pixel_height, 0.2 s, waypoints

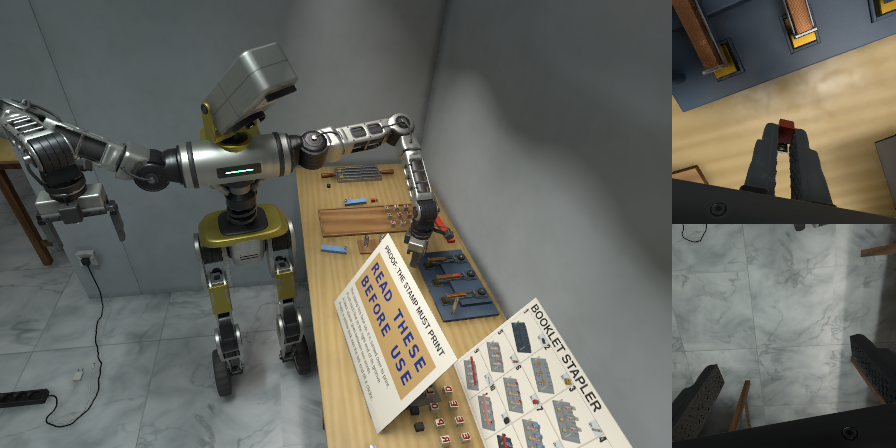R -501 589 660, 0 100 0, 95 0 31, 110. L 291 929 972, 0 100 0, -40 0 -92, 12. Base. Camera 1009, 2 63 78, 100 -4 0

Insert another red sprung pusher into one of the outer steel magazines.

R089238421 L418261088500462500496 B500500500
